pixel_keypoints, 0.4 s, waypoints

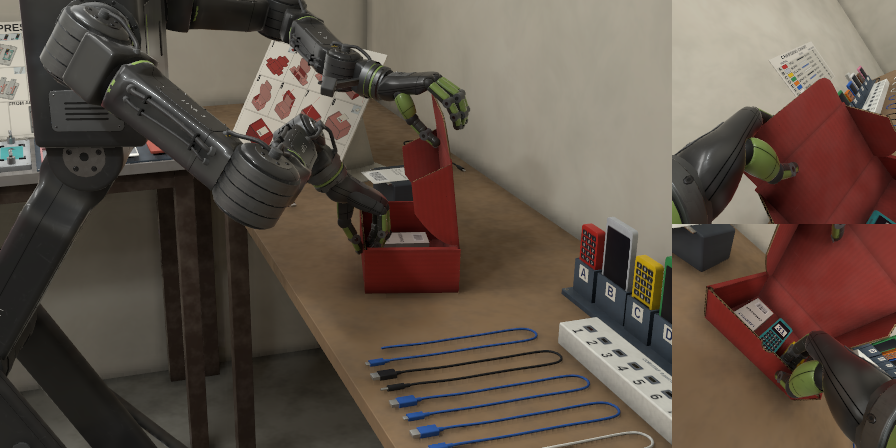R 44 38 1664, 1 93 36, 97 -9 21, 0, tips 17 43 122, 21 56 125, 5 53 124, -12 49 121, -28 53 109. L 182 -156 1682, 57 82 -5, -64 49 59, 37, tips 15 -18 125, 21 -72 126, 4 -69 125, -12 -70 122, -28 -72 109. Base. Camera 1471, -1 -94 -35

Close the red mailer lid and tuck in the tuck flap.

R523437502518541502529539502t504534478i499478489m500490495r501497499l500500500 L553289517601363495607348508t503470491i499514496m500507497r500507500l500506500 B500499500
